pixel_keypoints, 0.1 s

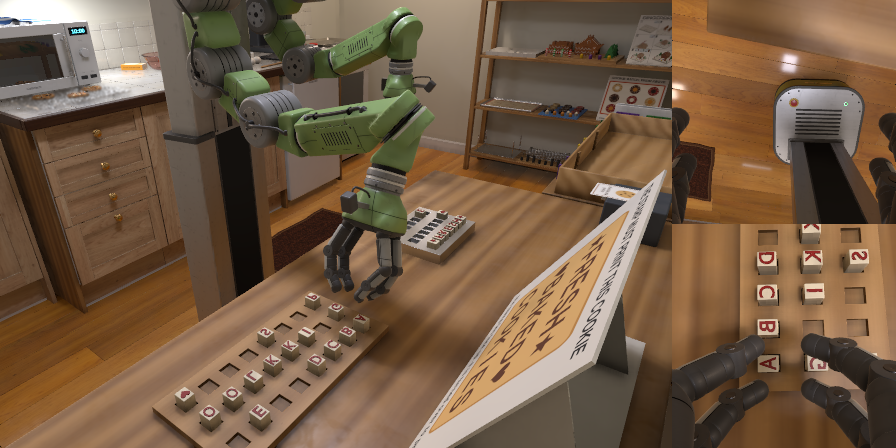R 28 95 710, -27 96 8, -80 -27 54, 24, tips 18 -20 147, 18 20 147, -18 20 147, -18 -20 146. L 164 -244 1253, 2 89 46, -46 41 -78, 126, tips 18 74 147, 18 -74 147, -18 -74 147, -18 74 147. Base. Camera 486, -2 -89 -46

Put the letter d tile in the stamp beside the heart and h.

R524500440514631437487612443t500501500i500500500m500501500r500500500 L563292500550372500570351500 B500500500
